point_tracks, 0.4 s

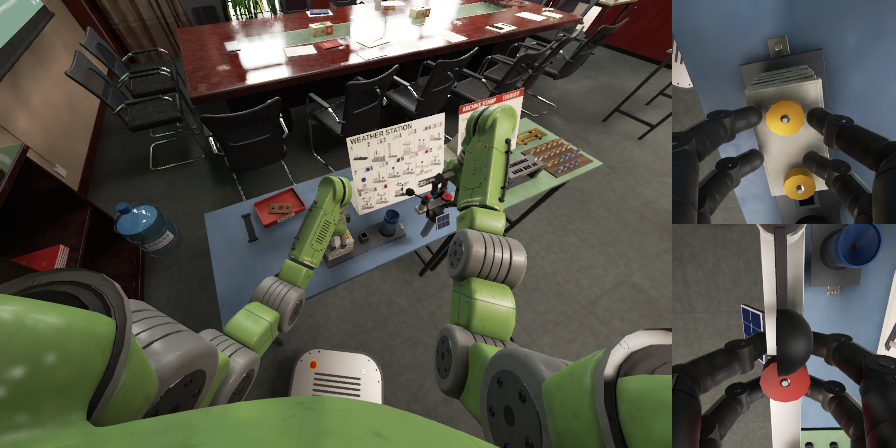R 342 -75 702, 0 57 82, -42 -75 52, 16, tips 18 -15 145, 18 17 145, -18 17 145, -18 -16 145. L -3 57 804, 0 57 82, -22 -80 56, 31, tips 18 23 147, 18 -24 146, -18 -23 147, -18 23 146. Base. Camera 812, 0 -56 -83
0: (461.8, 169.8, 0.604)
1: (448.0, 203.1, 0.693)
2: (440.2, 195.1, 0.712)
3: (0.018, -0.015, 0.145)
4: (0.018, 0.017, 0.145)
5: (-0.018, 0.017, 0.145)
6: (-0.018, -0.016, 0.145)
10: (334.0, 219.4, 0.706)
11: (332.7, 232.9, 0.818)
12: (335.8, 244.9, 0.790)
13: (0.018, 0.023, 0.147)
14: (0.018, -0.024, 0.146)
15: (-0.018, -0.023, 0.147)
16: (-0.018, 0.023, 0.146)
base: (0.000, 0.000, 0.000)

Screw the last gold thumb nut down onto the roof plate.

0: (461.8, 169.4, 0.603)
1: (446.4, 201.2, 0.696)
2: (441.8, 196.4, 0.707)
3: (0.018, 0.022, 0.120)
4: (0.017, -0.036, 0.098)
5: (-0.019, -0.035, 0.103)
6: (-0.019, 0.035, 0.100)
10: (330.1, 215.8, 0.713)
11: (324.4, 233.4, 0.817)
12: (337.5, 237.6, 0.806)
13: (0.018, 0.024, 0.147)
15: (-0.018, -0.023, 0.146)
16: (-0.018, 0.024, 0.146)
